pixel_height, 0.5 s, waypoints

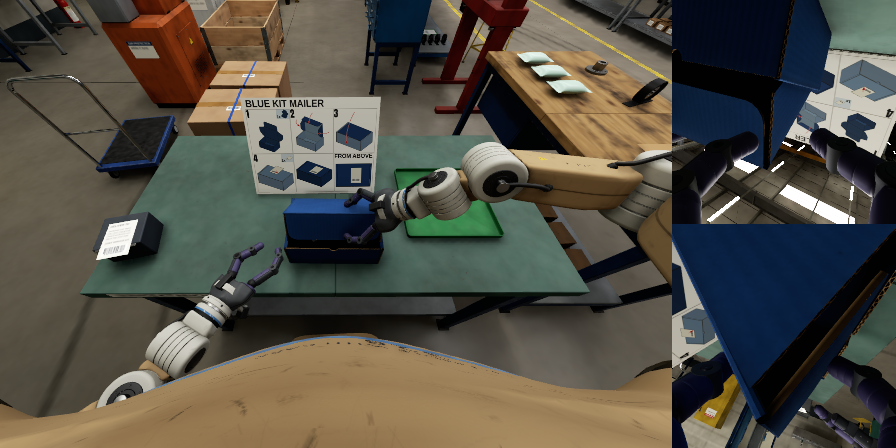R 31 455 313, -64 72 27, -2 33 -94, 65, tips 0 -42 146, 0 39 146. L -161 474 240, 42 20 88, -90 23 38, 37, tips 0 27 146, 0 -26 146. Base. Head -2 56. Camera 614, 0 83 55, 100 0 0

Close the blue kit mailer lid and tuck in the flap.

R348219157504496498481t500507500i500490499 L267249140500500500501t500500500i500500500 B500500500
